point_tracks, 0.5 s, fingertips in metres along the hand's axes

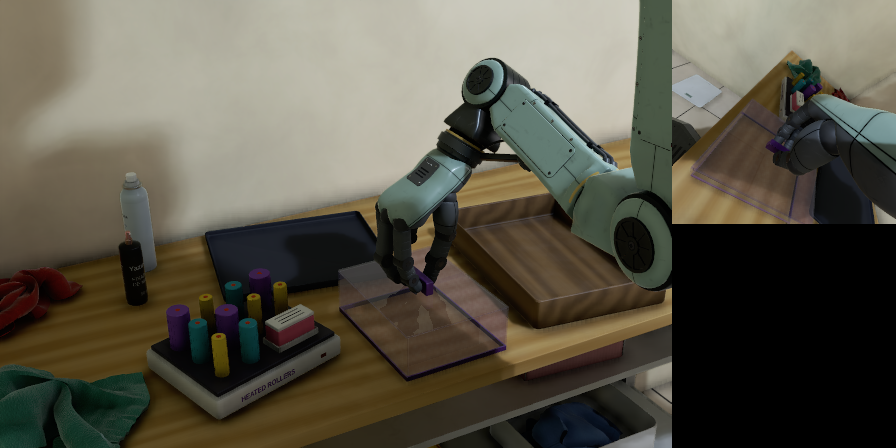R 112 68 1230, 3 90 44, -91 21 -36, 8, tips 19 42 149, 31 69 150, 8 70 150, -14 49 79. Base. Camera 691, -3 -90 -44
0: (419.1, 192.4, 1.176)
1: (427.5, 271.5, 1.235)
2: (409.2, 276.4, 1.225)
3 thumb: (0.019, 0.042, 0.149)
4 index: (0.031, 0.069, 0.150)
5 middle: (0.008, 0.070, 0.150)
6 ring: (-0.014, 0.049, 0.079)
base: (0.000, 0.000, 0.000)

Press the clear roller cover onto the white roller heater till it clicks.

0: (417.5, 166.8, 1.160)
1: (423.6, 249.0, 1.217)
2: (410.1, 252.2, 1.210)
3 thumb: (0.022, 0.068, 0.139)
4 index: (0.028, 0.056, 0.145)
5 middle: (0.007, 0.059, 0.145)
6 ring: (-0.013, 0.049, 0.072)
